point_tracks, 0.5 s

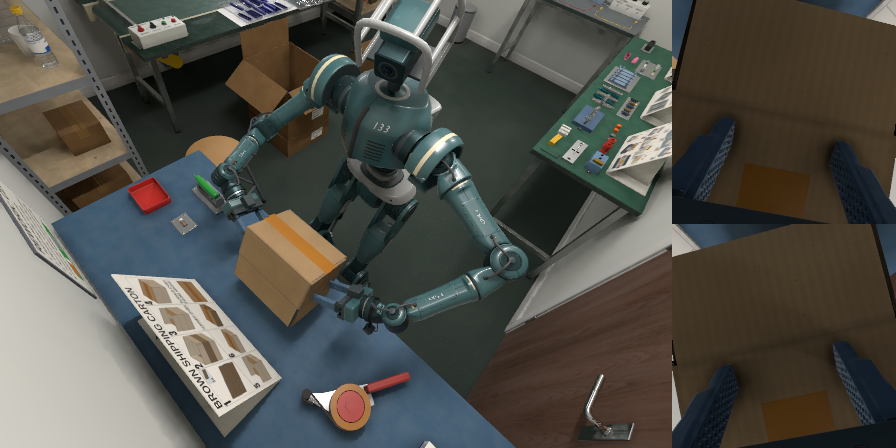R -237 27 990, 52 85 -4, 55 -30 78, 70. L -29 189 905, -84 -21 50, -54 29 -79, 70. Base. Camera 1019, 11 -56 -82
0: (237.6, 198.6, 0.995)
1: (246.5, 236.8, 0.955)
2: (268.1, 227.2, 1.025)
10: (362.5, 304.9, 0.845)
11: (315.2, 298.1, 0.869)
12: (333.3, 283.4, 0.941)
base: (0.000, 0.000, 0.000)

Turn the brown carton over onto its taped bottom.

0: (240.5, 202.9, 1.018)
1: (252.4, 233.0, 0.949)
2: (270.6, 230.8, 1.030)
10: (361.5, 306.4, 0.870)
11: (317.0, 289.3, 0.871)
12: (330.7, 282.5, 0.954)
